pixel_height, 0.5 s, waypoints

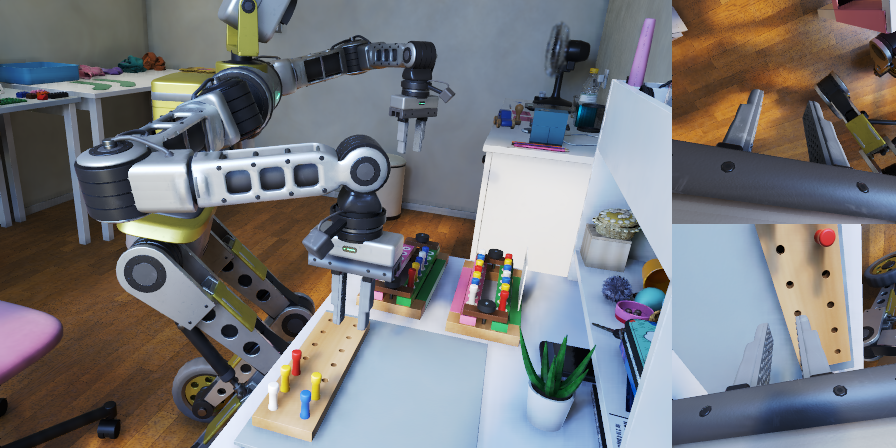R 40 363 626, 1 100 1, -93 0 36, 23. L 190 266 1260, 0 100 0, -81 0 -58, 39. Base. Camera 448, 2 35 94, 100 -5 0

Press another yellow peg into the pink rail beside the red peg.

R317358073499500501500 L408146182500499500500 B500500500
